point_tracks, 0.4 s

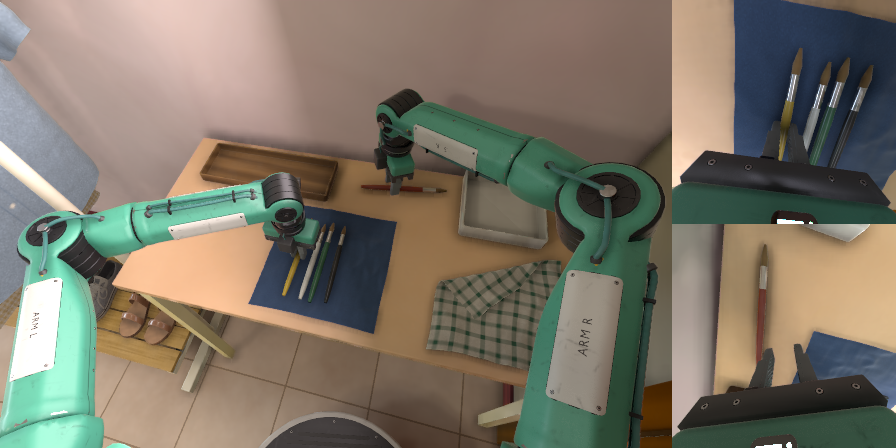R 134 -95 851, 6 54 84, 19 82 -54, 29. L -87 66 838, 6 55 83, 96 19 -19, 11. Base. Camera 751, -6 -54 -84
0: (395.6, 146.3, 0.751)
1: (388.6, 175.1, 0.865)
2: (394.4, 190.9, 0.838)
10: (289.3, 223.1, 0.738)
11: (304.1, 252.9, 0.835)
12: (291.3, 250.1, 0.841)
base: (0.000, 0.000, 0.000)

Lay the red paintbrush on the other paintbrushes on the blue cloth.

0: (411.7, 130.5, 0.769)
1: (405.7, 159.7, 0.884)
2: (405.7, 176.2, 0.856)
10: (294.6, 225.2, 0.737)
11: (311.9, 255.1, 0.833)
12: (293.5, 251.1, 0.842)
